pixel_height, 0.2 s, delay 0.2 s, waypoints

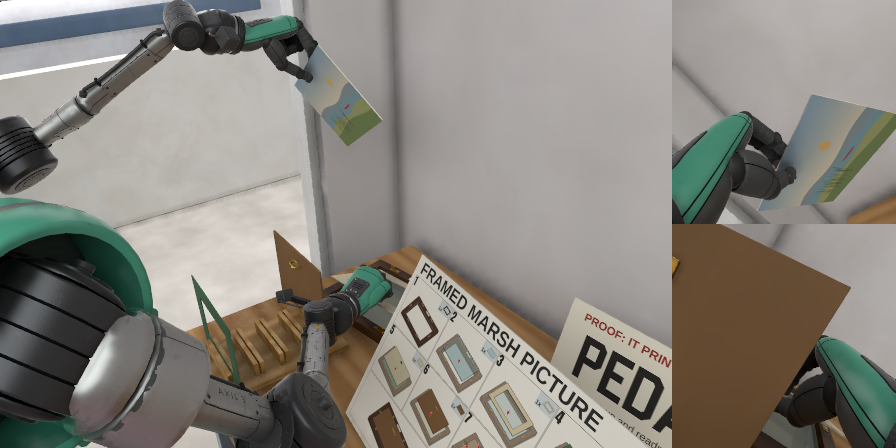R 22 652 929, 29 75 59, 50 -65 58, 3, tips 14 34 124, 23 52 125, 6 53 125, -10 43 56, -22 42 50. L -61 210 966, 48 82 30, -72 56 -40, 0, tips 15 -39 124, 24 -52 126, 5 -50 125, -10 -43 56, -22 -42 51. Base. Camera 714, -4 46 89, 100 8 0

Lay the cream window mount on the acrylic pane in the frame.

R368303046492498501521t501492500i501516500m500513501r500499504l500498504 L310071504t499486495i499505498m500508495r500500500l501501501 B500500500
